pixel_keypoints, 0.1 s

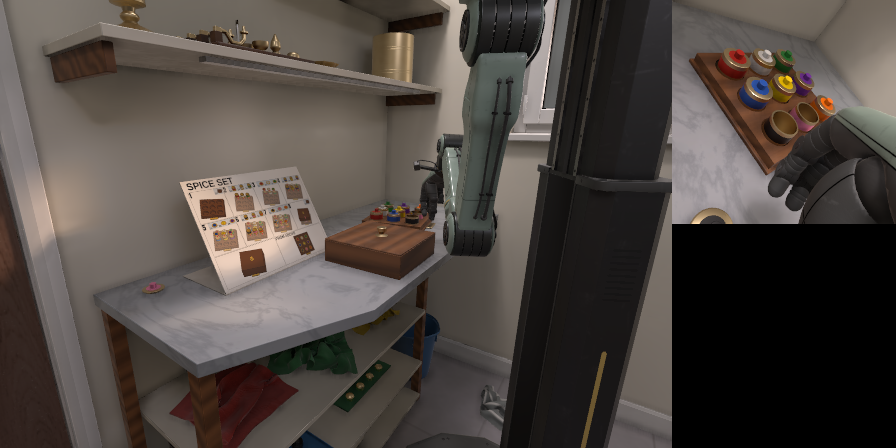R 320 -37 1227, 0 97 26, 1 -26 97, 33, tips 19 30 148, 31 82 150, 8 82 150, -14 48 80. Base. Camera 402, 0 -96 -27

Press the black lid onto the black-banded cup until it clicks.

R588440503588495499583488507t501500500i500500501m500500500r500500500 B500500500
